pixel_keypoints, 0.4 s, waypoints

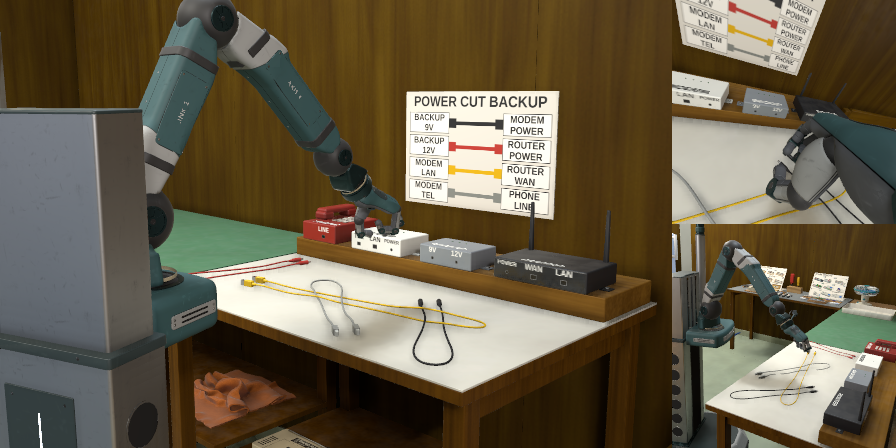R 87 31 1600, -7 85 52, 97 -7 24, 9, tips 18 30 106, 18 64 108, 6 43 74. Base. Camera 453, -1 -98 -17

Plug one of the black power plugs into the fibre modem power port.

R600512479590586482603585479t500500500i500500500m500500500 B500500500
